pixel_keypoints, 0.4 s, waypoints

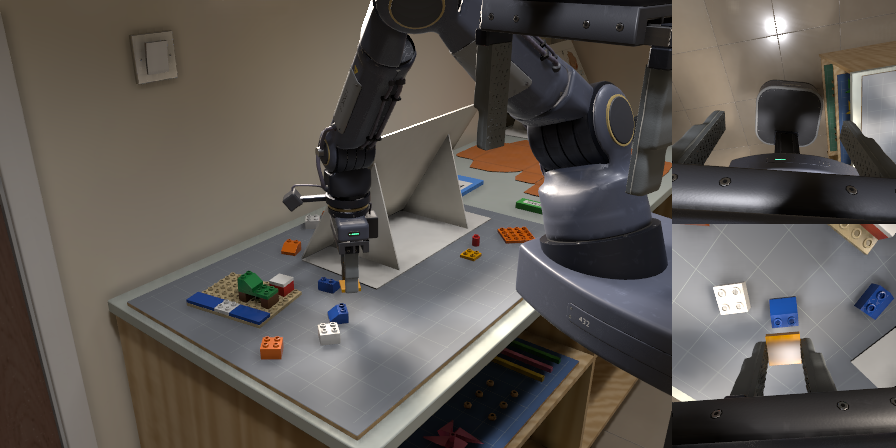R 23 91 1040, 3 92 40, -13 -39 91, 31. L 147 -49 417, 3 92 39, -56 -31 77, 110. Base. Camera 577, -3 -92 -39

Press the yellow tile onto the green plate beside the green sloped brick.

R446471533448573546453565517 L744114501649358501813423501 B500500500
